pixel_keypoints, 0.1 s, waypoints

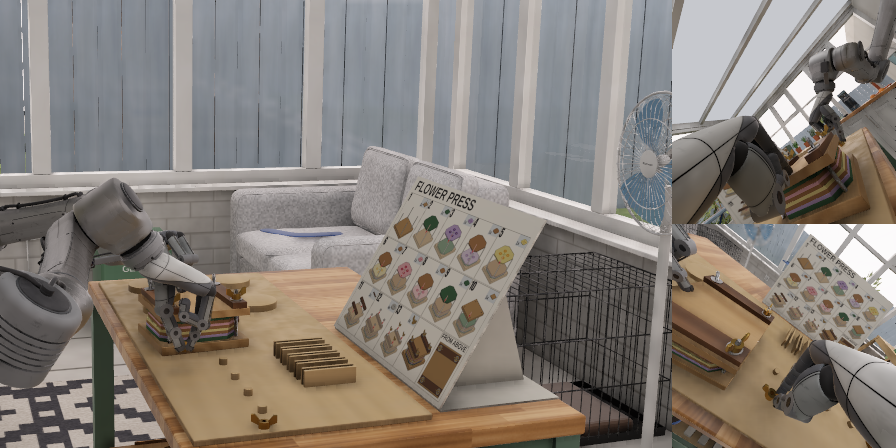R -224 176 1567, -3 98 19, 94 -4 35, 0, tips 18 44 134, 18 57 135, 7 48 68, -11 46 61. L -262 107 1776, 52 72 -46, -43 69 59, 0, tips 23 -48 87, 18 -53 135, 6 -47 81, -10 -43 72. Base. Camera 526, 3 -98 -19

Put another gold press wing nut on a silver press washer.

R352503502346621502359620502t502525489i505473487m500500500r500500500 L313523501342606501346595501t500500500i505519491m500500501r499500500 B501500500
